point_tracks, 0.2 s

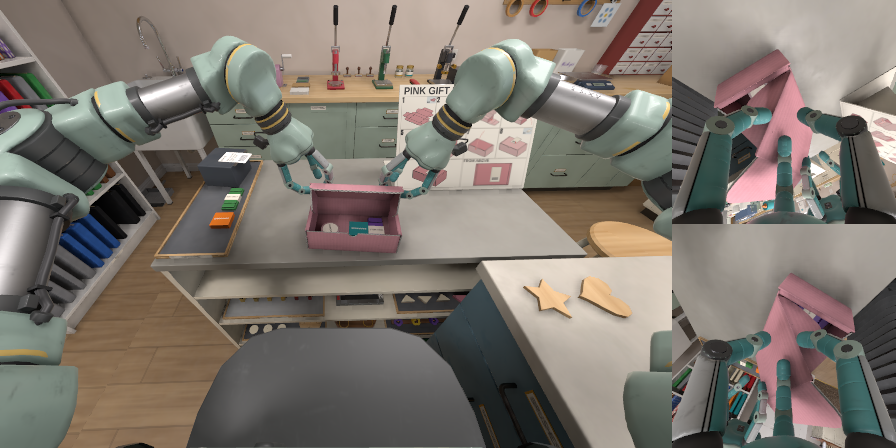R 132 -89 506, -39 51 77, -17 78 -60, 35, tips 0 -26 147, 22 13 146, -22 12 146. L -44 -97 514, 40 55 73, -3 -79 61, 35, tips 0 26 147, 22 -13 146, -23 -12 146. Base. Head 0 45. Camera 1299, 0 -70 -71
0: (431.8, 141.8, 0.414)
1: (393.7, 175.6, 0.522)
2: (393.4, 192.1, 0.490)
3: (0.000, -0.026, 0.147)
4: (0.022, 0.013, 0.146)
5: (-0.022, 0.012, 0.146)
10: (286.5, 137.1, 0.426)
11: (316.1, 172.7, 0.530)
12: (315.6, 188.9, 0.497)
13: (0.000, 0.026, 0.147)
14: (0.022, -0.013, 0.146)
15: (-0.023, -0.012, 0.146)
base: (0.000, 0.000, 0.000)
head: (-0.001, 0.785)

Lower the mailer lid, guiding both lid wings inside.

0: (432.1, 158.7, 0.404)
1: (394.1, 186.6, 0.514)
2: (392.3, 200.1, 0.494)
3: (0.000, -0.025, 0.147)
4: (0.011, 0.011, 0.143)
5: (-0.022, 0.014, 0.146)
10: (284.4, 153.8, 0.416)
11: (314.7, 183.7, 0.522)
12: (315.6, 197.0, 0.501)
13: (0.000, 0.025, 0.147)
14: (0.012, -0.011, 0.143)
15: (-0.021, -0.015, 0.147)
